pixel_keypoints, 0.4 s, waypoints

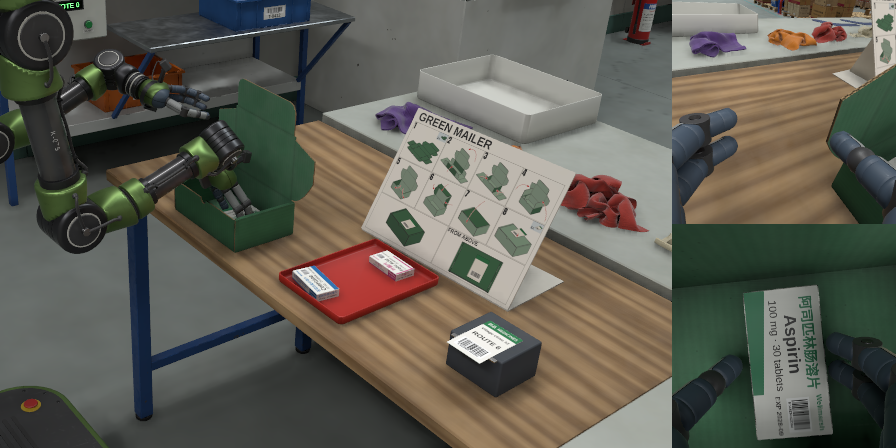R -230 -29 2061, 22 73 65, 63 39 -67, 64, tips 0 -41 146, 12 39 147, -12 41 147. L -319 -276 2182, 91 26 32, 17 47 -87, 70, tips 0 44 145, 12 -43 146, -12 -43 146. Base. Camera 1748, 7 -88 -46

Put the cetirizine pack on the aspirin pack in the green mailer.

R381370474388423477409446472t500500500i500501500m500499500 L318304500367338499366315501t500500500i500500500m500500500 B500500500
